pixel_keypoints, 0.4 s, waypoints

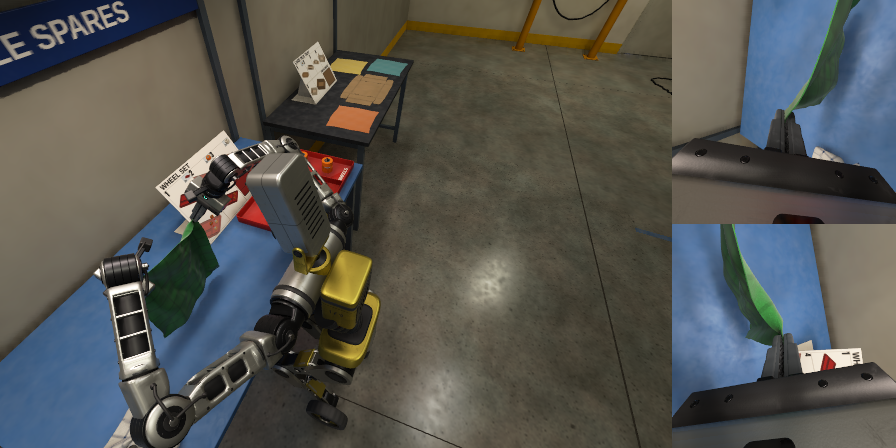R -426 -23 939, -61 60 52, -77 -60 -21, 3. L -518 160 771, -49 33 81, 77 60 22, 2. Base. Camera 1005, 0 -68 -74

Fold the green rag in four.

R373456531363499529354489529 L287588534295603530290598533 B500500500
